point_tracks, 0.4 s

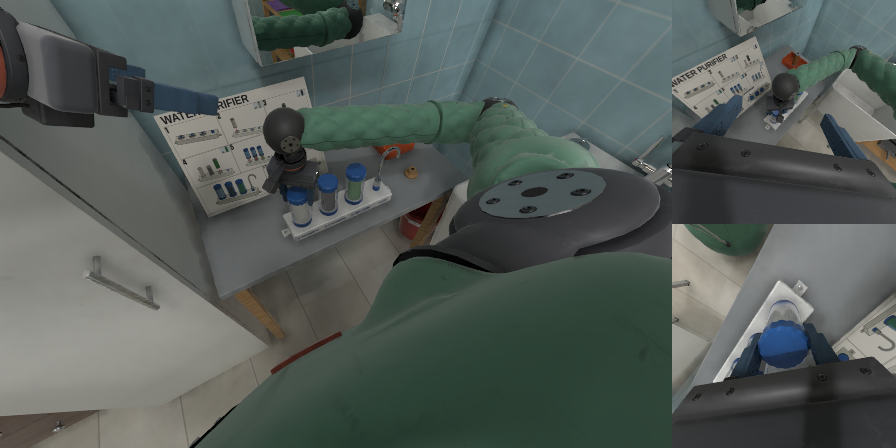R -100 -68 683, 0 55 83, -98 -17 11, 58. L -192 -154 294, 40 -26 88, 87 41 -27, 110. Camera 665, 0 -55 -83
0: (291.1, 163.8, 0.583)
1: (311.5, 199.8, 0.679)
2: (283.4, 195.0, 0.687)
10: (6.2, 54.8, 0.188)
11: (208.3, 104.4, 0.276)
12: (129.0, 73.2, 0.311)

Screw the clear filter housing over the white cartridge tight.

0: (291.2, 163.7, 0.583)
1: (314.0, 200.1, 0.679)
2: (281.1, 194.8, 0.688)
10: (5.8, 55.1, 0.188)
11: (208.1, 104.5, 0.276)
12: (128.8, 73.2, 0.311)
